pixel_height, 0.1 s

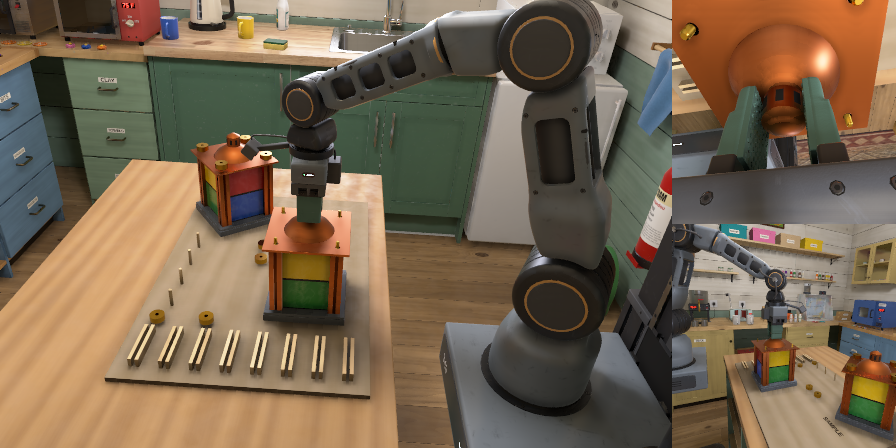R -21 452 792, 0 100 0, 5 0 100, 27. Base. Camera 649, 3 52 86, 100 -5 0

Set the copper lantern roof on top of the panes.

R309208197500500500513 B500500500
